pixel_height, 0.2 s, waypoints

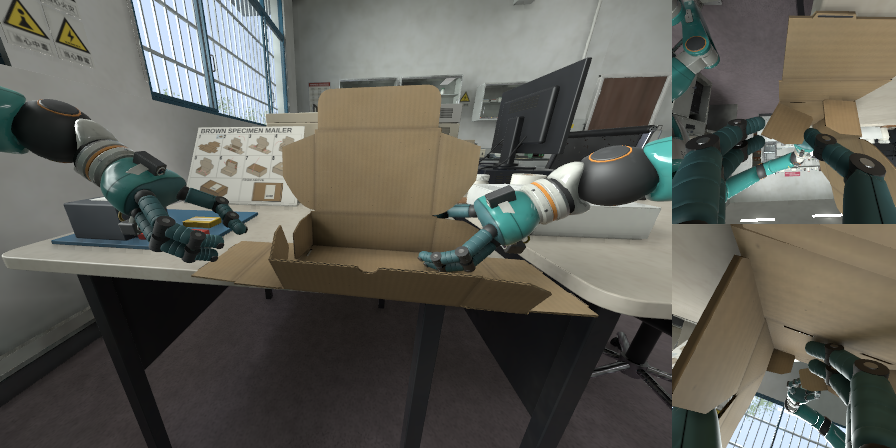R 151 148 347, -82 50 27, -8 37 -92, 58, tips 0 -42 145, 12 31 145, -12 35 146. L -152 109 282, 83 55 -9, 16 -8 98, 42, tips 0 31 146, 12 -28 147, -12 -29 146. Base. Head 7 18. Camera 183, 0 31 95, 100 0 0

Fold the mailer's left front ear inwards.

R425248024497500500499t500503500i500504501m500500500 L221228081472485498518t500512500i500487500m500487500 B501500500 E497497
